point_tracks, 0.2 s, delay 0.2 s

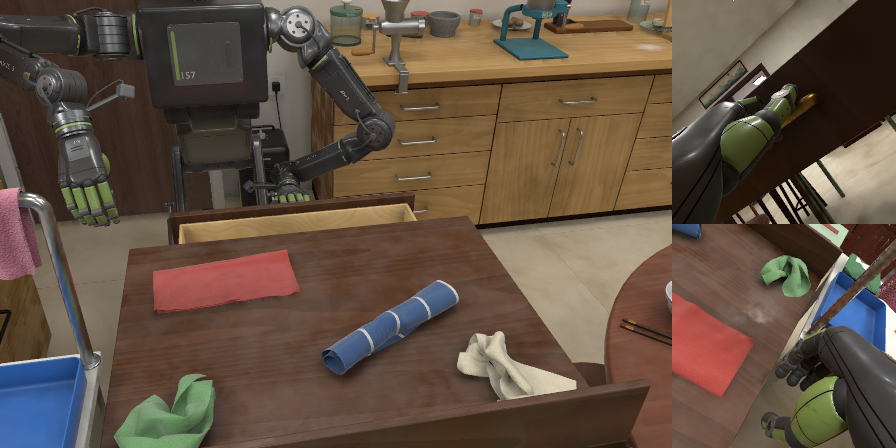R -396 -25 1068, 15 80 58, 29 53 -80, 36, tips 15 21 124, 21 72 125, 4 72 125, -13 73 121, -27 75 109. L -114 14 1504, 16 92 -35, -10 37 92, 0, tips 64 -96 80, 23 -82 105, 5 -84 111, -13 -79 106, -34 -99 105. Base. Camera 1496, 1 -84 -54
0: (84.1, 149.6, 0.998)
1: (110.5, 200.8, 1.090)
2: (110.4, 217.0, 1.045)
3: (0.015, 0.021, 0.124)
4: (0.021, 0.072, 0.125)
5: (0.004, 0.072, 0.125)
6: (-0.013, 0.073, 0.121)
7: (-0.027, 0.075, 0.109)
10: (283.0, 185.1, 1.546)
11: (289.0, 230.1, 1.513)
12: (289.3, 227.2, 1.495)
13: (0.064, -0.096, 0.080)
14: (0.023, -0.082, 0.105)
15: (0.005, -0.084, 0.111)
16: (-0.013, -0.079, 0.106)
17: (-0.034, -0.099, 0.105)
base: (0.000, 0.000, 0.000)

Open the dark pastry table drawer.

0: (84.0, 149.6, 0.998)
1: (110.4, 200.9, 1.090)
2: (110.3, 217.0, 1.045)
10: (281.6, 181.9, 1.564)
11: (287.4, 226.2, 1.531)
12: (287.7, 223.3, 1.513)
13: (0.065, -0.096, 0.080)
14: (0.023, -0.081, 0.105)
15: (0.005, -0.085, 0.112)
16: (-0.013, -0.078, 0.106)
17: (-0.035, -0.097, 0.106)
